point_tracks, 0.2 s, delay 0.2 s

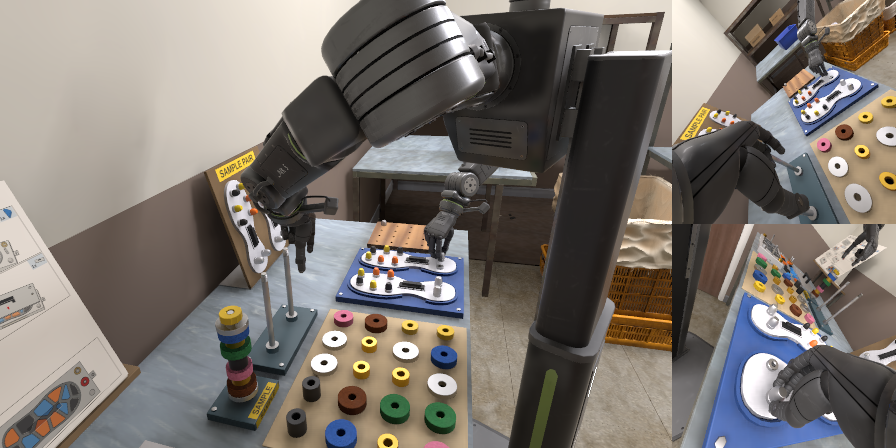R 285 85 1110, 3 91 40, -74 29 -61, 11, tips 12 25 104, 20 50 105, 5 47 105, -8 34 48, -18 34 43. L -53 56 713, 4 92 40, -14 40 -91, 38, tips 13 -5 104, 12 -73 105, 5 -36 63, -9 -33 55, -18 -33 50. Base. Camera 572, -3 -92 -40
0: (442.6, 213.7, 1.062)
1: (442.5, 252.3, 1.120)
2: (436.1, 256.1, 1.101)
3: (0.012, 0.025, 0.104)
4: (0.020, 0.050, 0.105)
5: (0.005, 0.047, 0.105)
6: (-0.008, 0.034, 0.048)
7: (-0.018, 0.034, 0.043)
10: (300.2, 190.3, 0.665)
11: (301.6, 263.2, 0.687)
12: (308.3, 247.6, 0.739)
13: (0.013, -0.005, 0.104)
14: (0.012, -0.073, 0.105)
15: (0.005, -0.036, 0.063)
16: (-0.009, -0.033, 0.055)
17: (-0.018, -0.033, 0.050)
base: (0.000, 0.000, 0.000)

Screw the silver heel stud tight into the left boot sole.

0: (443.3, 213.7, 1.063)
1: (443.1, 253.7, 1.113)
2: (436.5, 254.8, 1.108)
3: (0.016, 0.042, 0.098)
4: (0.018, 0.040, 0.101)
5: (0.005, 0.040, 0.101)
6: (-0.009, 0.036, 0.047)
7: (-0.018, 0.035, 0.042)
10: (300.4, 190.2, 0.665)
11: (301.8, 263.0, 0.687)
12: (308.5, 247.5, 0.739)
13: (0.012, -0.004, 0.104)
14: (0.012, -0.074, 0.105)
